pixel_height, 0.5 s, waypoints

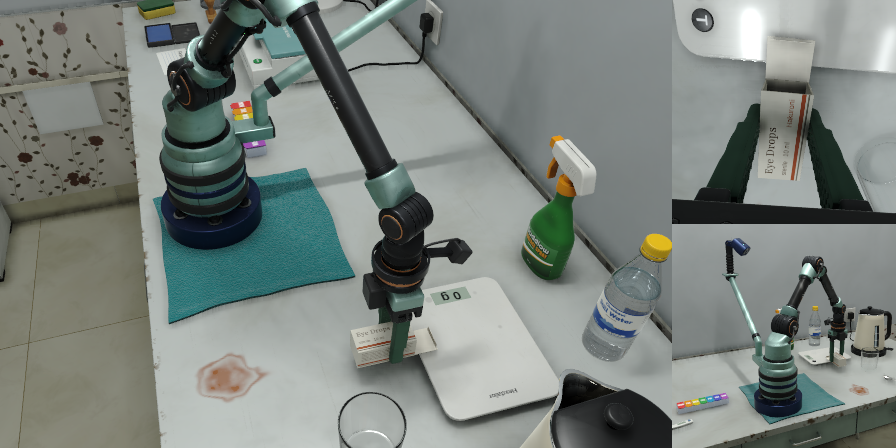R 78 664 472, -1 100 1, 25 1 -97, 38. Camera 712, 0 68 73, 100 0 0

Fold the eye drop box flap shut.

R390348029500500500497
